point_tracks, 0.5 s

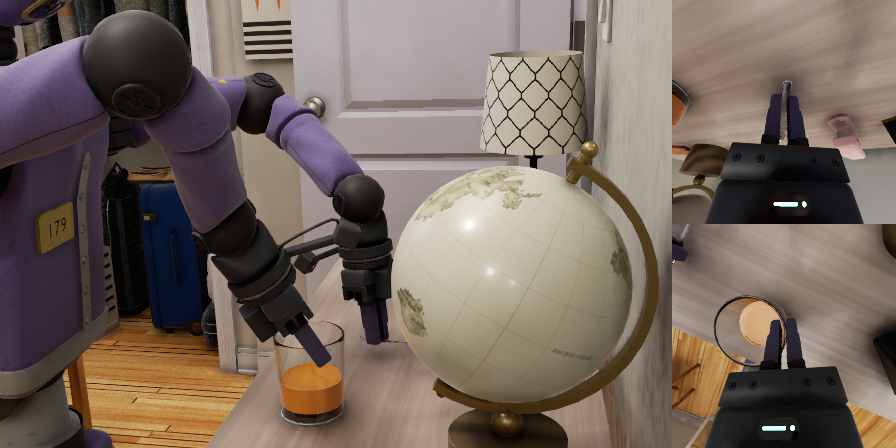R -20 137 889, 51 77 38, 30 25 -92, 6. L 53 142 1078, 14 98 17, 63 -22 74, 7. Camera 1221, -5 -96 -26
0: (255.2, 266.5, 0.844)
1: (312.9, 345.9, 0.900)
2: (319.6, 355.2, 0.877)
10: (363.8, 242.6, 1.058)
11: (382.1, 328.6, 1.089)
12: (369.6, 335.2, 1.068)

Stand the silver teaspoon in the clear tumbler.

0: (255.3, 266.3, 0.845)
1: (313.3, 345.9, 0.901)
2: (319.7, 355.0, 0.878)
10: (382.8, 204.4, 1.053)
11: (371.9, 295.7, 1.072)
12: (365.6, 297.1, 1.054)
